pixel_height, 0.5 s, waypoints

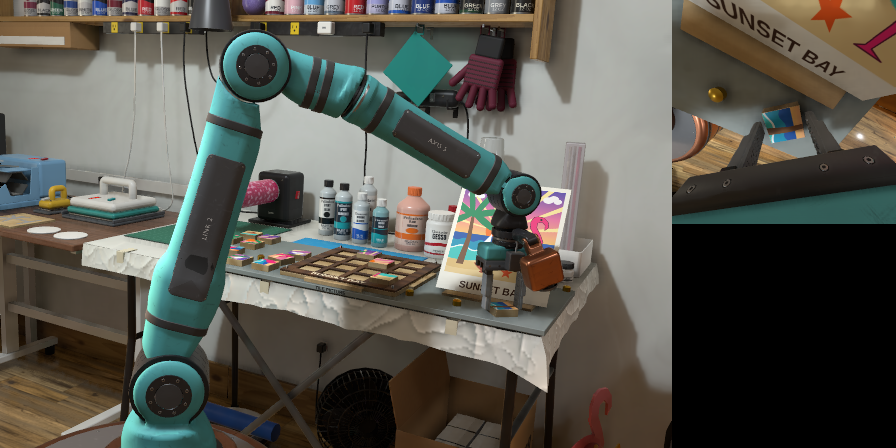R 353 402 1331, 0 100 0, 98 0 21, 58. Camera 440, 1 19 98, 100 -5 0

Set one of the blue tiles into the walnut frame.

R501297049500500499480
